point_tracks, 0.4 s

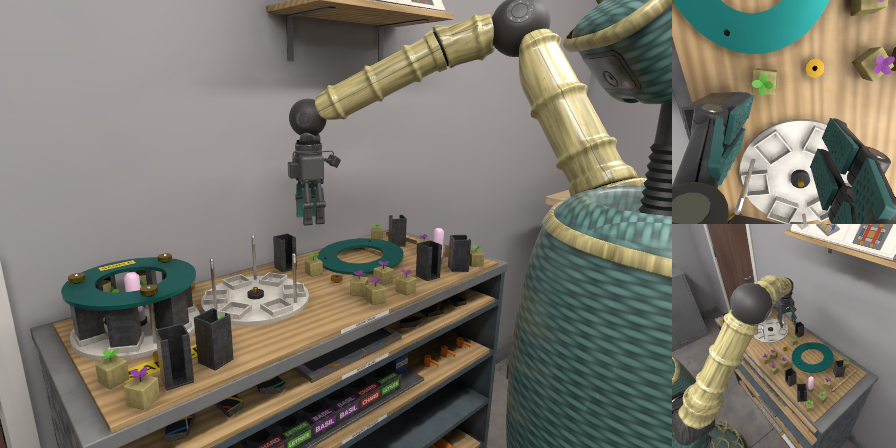R -63 -24 1148, 1 96 29, 29 27 -92, 64. Base. Camera 1362, 0 -96 -28
0: (308.0, 164.5, 1.113)
1: (305.2, 209.0, 1.186)
2: (313.4, 217.7, 1.109)
base: (0.000, 0.000, 0.000)

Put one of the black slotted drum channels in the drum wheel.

0: (288.8, 169.1, 1.165)
1: (283.3, 212.1, 1.233)
2: (298.4, 219.3, 1.165)
